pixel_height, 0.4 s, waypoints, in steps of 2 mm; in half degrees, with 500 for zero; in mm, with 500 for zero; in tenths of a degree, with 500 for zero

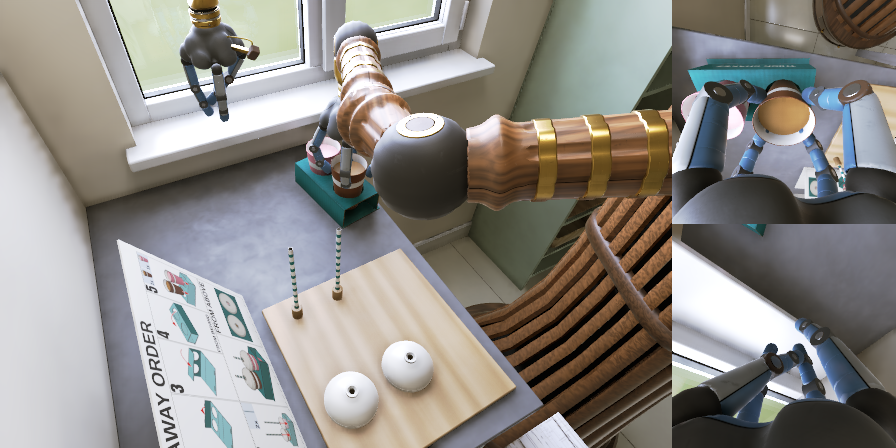R -255 516 853, 0 100 0, -96 0 -29, 0, tips 0 27 160, 32 5 189, -1 35 190, -32 3 189. L 37 611 735, -1 100 -2, 99 0 -15, 75, tips 0 48 178, 47 1 178, -1 -47 178, -47 1 178. Base. Camera 1585, 1 74 68, 100 -1 0

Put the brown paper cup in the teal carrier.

R223102535t500501499i500500501m500497500r500500501 L348172481500500500485t500494498i493500498m501508498r507501498 B500500500
